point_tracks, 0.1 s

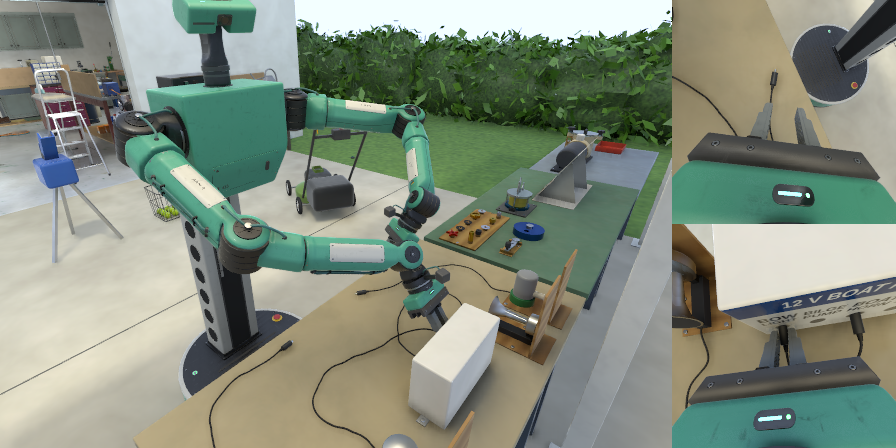R 260 260 897, 47 88 0, -67 36 -65, 13. L 142 109 1124, -52 82 25, -26 -43 87, 34. Base. Camera 696, -2 -89 -45
0: (420.3, 287.6, 0.897)
1: (447.5, 328.1, 0.908)
2: (440.7, 335.8, 0.886)
10: (405.2, 226.8, 1.095)
11: (379.3, 255.1, 1.148)
12: (386.0, 264.3, 1.101)
base: (0.000, 0.000, 0.000)

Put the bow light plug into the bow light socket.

0: (420.1, 287.5, 0.898)
1: (448.4, 326.5, 0.913)
2: (439.0, 337.2, 0.883)
10: (405.2, 226.9, 1.095)
11: (379.4, 255.2, 1.148)
12: (386.1, 264.4, 1.101)
